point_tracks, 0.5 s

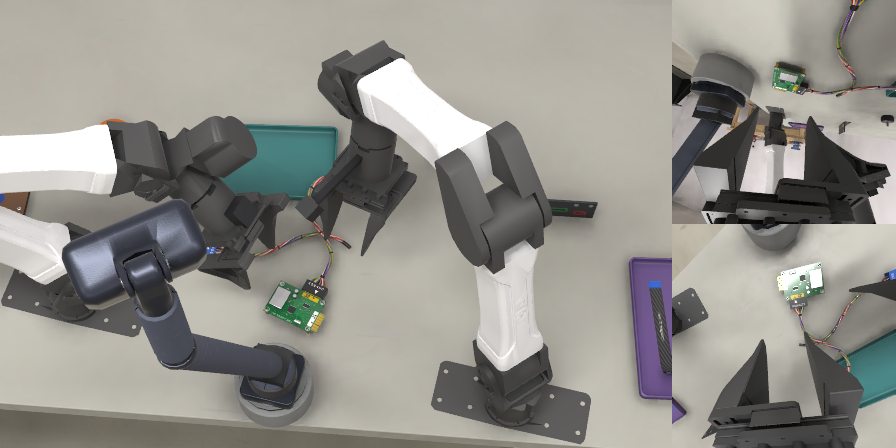R 13 20 1448, -9 72 69, -89 -38 27, 50. L -105 51 1448, 62 62 48, 45 -78 43, 63. Camera 1396, -2 -46 -89
0: (354.7, 168.9, 1.365)
1: (369.4, 248.9, 1.438)
2: (321.2, 228.3, 1.457)
10: (190.5, 203.7, 1.390)
11: (269.1, 237.0, 1.465)
12: (238.0, 288.0, 1.430)

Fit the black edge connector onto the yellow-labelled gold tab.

0: (355.3, 168.4, 1.363)
1: (369.7, 248.2, 1.437)
2: (321.4, 227.4, 1.456)
10: (189.0, 201.4, 1.386)
11: (267.9, 234.9, 1.461)
12: (236.7, 286.0, 1.426)
